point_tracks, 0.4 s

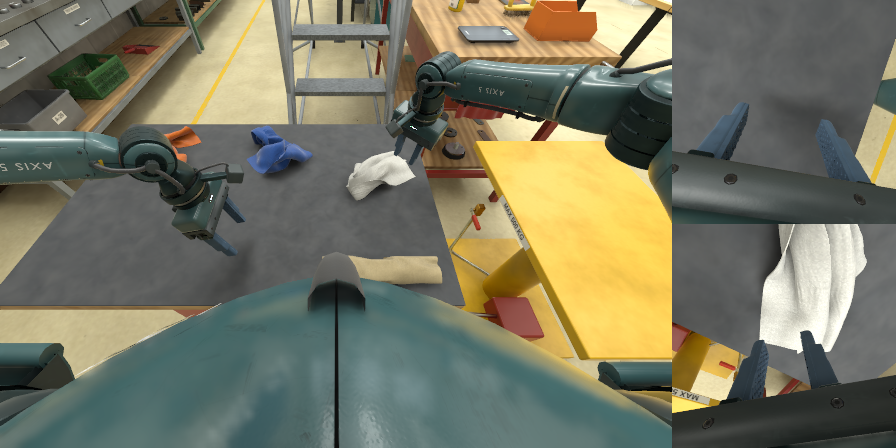R 177 -176 636, -3 43 90, -77 -58 25, 34. L -208 20 513, 25 56 79, 0 82 -58, 70. Base. Head 0 54. Camera 1299, 0 -58 -81
0: (420.5, 115.2, 0.528)
1: (413.7, 159.4, 0.629)
2: (395.7, 148.4, 0.643)
10: (192.2, 194.7, 0.418)
11: (228.0, 252.2, 0.487)
12: (238.2, 215.1, 0.539)
base: (0.000, 0.000, 0.000)
head: (0.001, 0.950)

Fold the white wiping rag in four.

0: (418.5, 121.0, 0.557)
1: (415.1, 162.0, 0.658)
2: (395.3, 155.5, 0.668)
